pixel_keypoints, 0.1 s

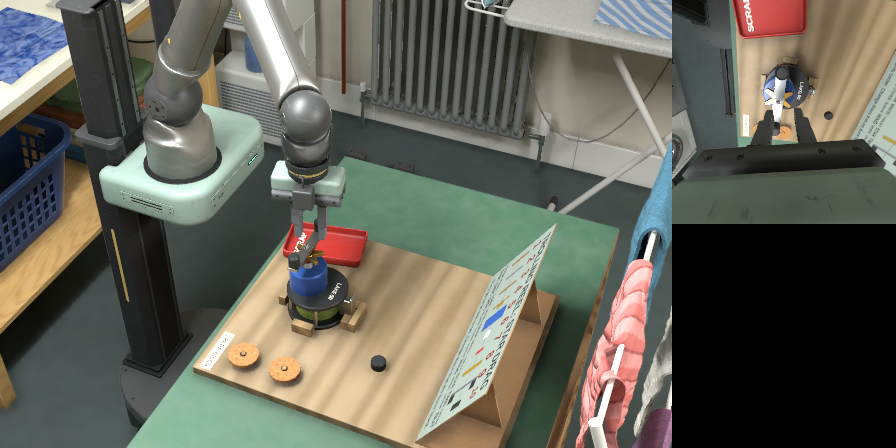R -42 10 1500, 2 76 65, 98 12 -16, 29. Camera 1190, -1 -76 -65

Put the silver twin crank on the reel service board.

R467419506457499509483511504
